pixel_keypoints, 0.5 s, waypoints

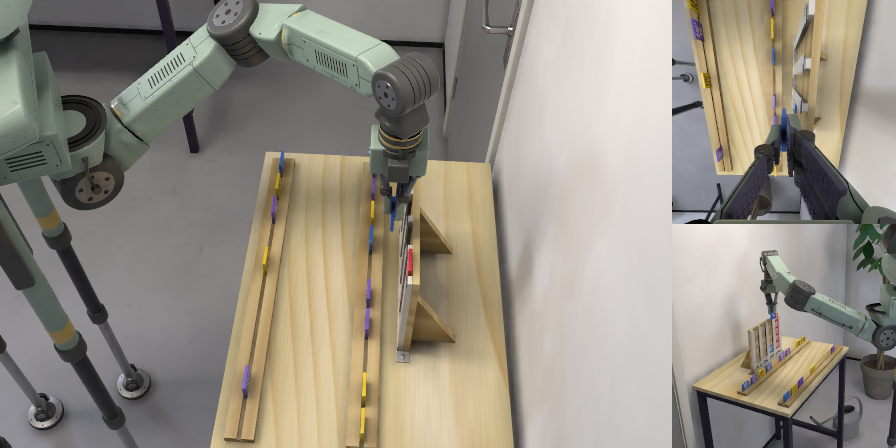R 92 -33 1153, 0 63 78, 100 6 -4, 5. Base. Camera 1156, 0 -63 -78

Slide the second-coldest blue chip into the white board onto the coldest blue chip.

R581404496568482496581482496 B501500500
